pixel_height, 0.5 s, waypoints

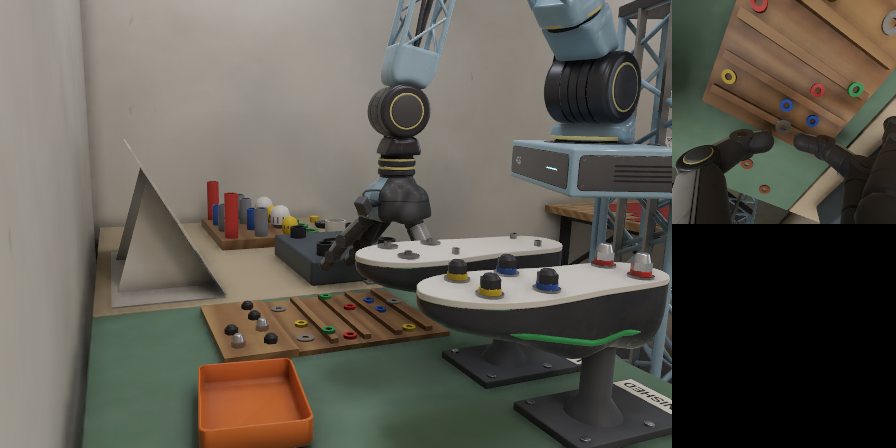R 99 264 921, 1 100 0, -75 0 66, 23, tips 0 -24 158, 30 124 157, 0 22 160, -30 122 159. Camera 316, 0 18 98, 100 -1 0

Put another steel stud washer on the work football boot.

R392299020500500500500t500500500i500500500m500500500r500504496
